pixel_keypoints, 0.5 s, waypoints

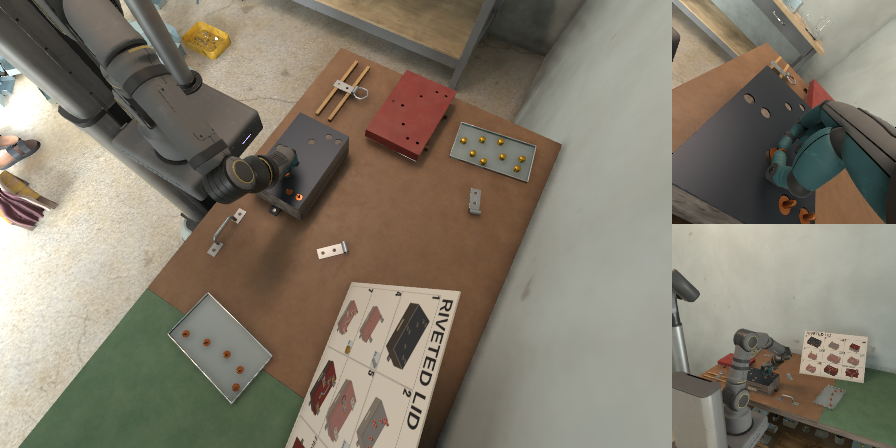R -110 -118 709, 5 23 97, 59 -79 16, 0, tips 15 30 90, 16 45 92, 6 37 56. Base. Camera 702, -1 -35 -94

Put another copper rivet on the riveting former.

R438385501t500502499i500497499m500500500 B500500500
